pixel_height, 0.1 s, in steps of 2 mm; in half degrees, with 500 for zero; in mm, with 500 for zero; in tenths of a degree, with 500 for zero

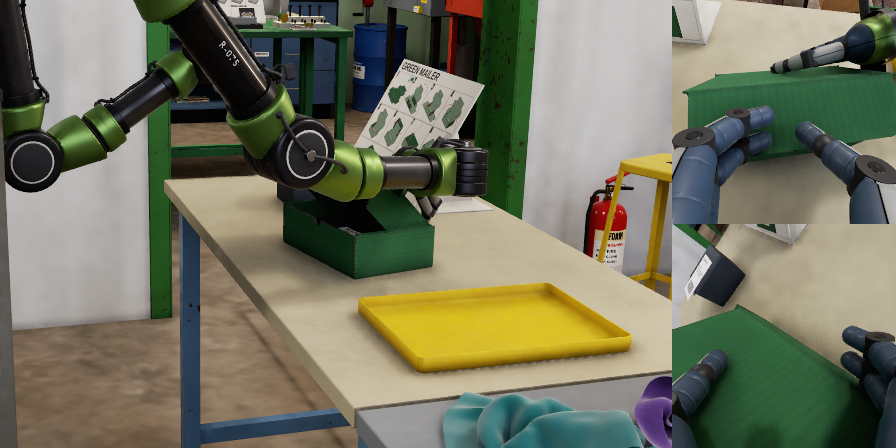R 124 480 1937, -15 59 79, 82 52 -23, 94, tips 0 -56 145, 12 55 146, -12 55 146. L -36 385 1901, 70 67 24, 33 0 -95, 18, tips 0 18 145, 12 -17 147, -12 -17 146. Base. Camera 1384, 1 26 96, 100 -3 0

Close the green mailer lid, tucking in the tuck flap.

R396198452500499498499t500500500i500500500m500501500 L312156492500499498499t500499499i500500499m500500500 B500500500
